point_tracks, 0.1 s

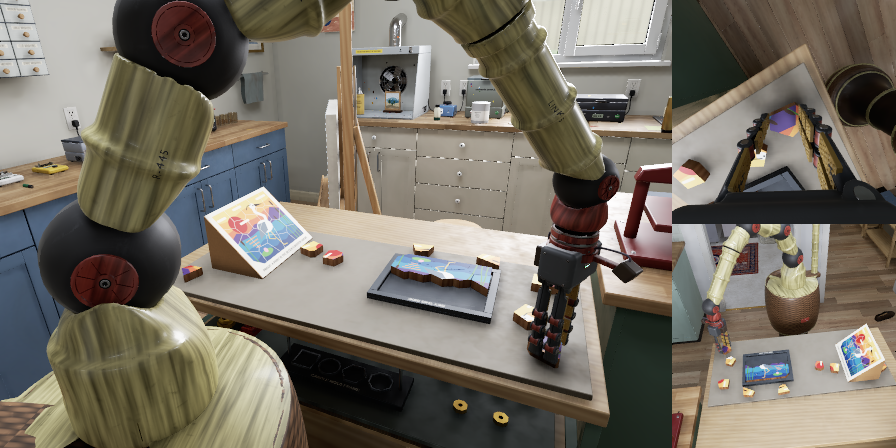R 365 194 711, 3 92 38, -80 25 -54, 46. Base. Camera 1359, -3 -92 -38
0: (565.0, 275.9, 0.665)
1: (562.7, 330.8, 0.729)
2: (542.2, 346.7, 0.693)
base: (0.000, 0.000, 0.000)

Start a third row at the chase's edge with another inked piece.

0: (564.6, 272.4, 0.665)
1: (560.9, 328.6, 0.727)
2: (543.2, 342.4, 0.695)
